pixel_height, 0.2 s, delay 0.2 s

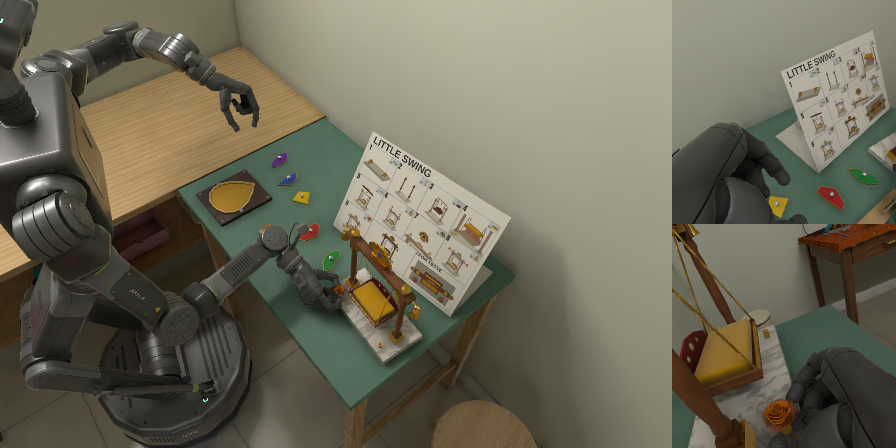R 15 1082 655, 81 58 5, 8 -2 -100, 18, tips 17 24 107, 17 70 108, 7 44 74, -10 41 65, -21 39 59. L -229 797 978, 21 82 -53, -94 1 -35, 16, tips 15 -25 125, 15 -69 125, 6 -43 74, -10 -40 66, -22 -39 59. Base. Camera 1110, 0 77 63, 100 0 0

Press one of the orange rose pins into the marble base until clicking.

R339290042500500500501t500499500i500500499m500500499r500499500l501500500 L244123314500500500499t500500500i500500500m500500500l500500500 B500500500
